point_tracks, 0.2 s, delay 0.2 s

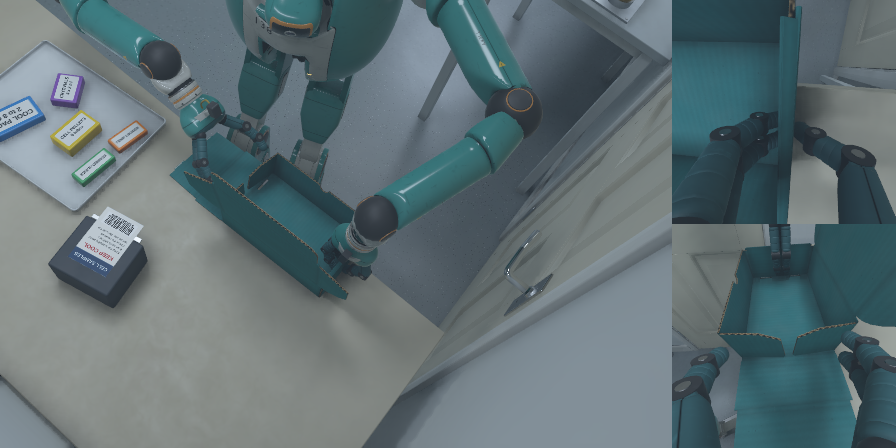R -192 -117 1179, 54 76 35, -63 65 -43, 115, tips 0 -67 146, 12 66 147, -12 66 147. L 9 76 1176, -24 36 90, 75 65 -6, 3, tips 0 16 144, 12 -5 145, -12 -4 145. Base. Camera 1963, 17 -42 -89
0: (198.7, 112.3, 1.136)
1: (260.5, 142.8, 1.208)
2: (211.9, 184.6, 1.150)
3: (0.000, -0.067, 0.146)
4: (0.012, 0.066, 0.147)
5: (-0.012, 0.066, 0.147)
10: (356.2, 241.6, 1.068)
11: (344.1, 266.1, 1.176)
12: (335.0, 258.2, 1.177)
13: (0.000, 0.016, 0.144)
14: (0.012, -0.005, 0.145)
15: (-0.012, -0.004, 0.145)
base: (0.000, 0.000, 0.000)

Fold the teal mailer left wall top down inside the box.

0: (214.0, 108.4, 1.096)
1: (267.6, 146.5, 1.173)
2: (227.8, 179.8, 1.123)
3: (0.000, -0.055, 0.146)
4: (0.012, 0.048, 0.147)
5: (-0.012, 0.049, 0.147)
10: (356.0, 241.6, 1.068)
11: (343.3, 265.5, 1.176)
12: (335.6, 258.7, 1.177)
13: (0.000, -0.002, 0.136)
14: (0.012, 0.010, 0.138)
15: (-0.012, 0.009, 0.138)
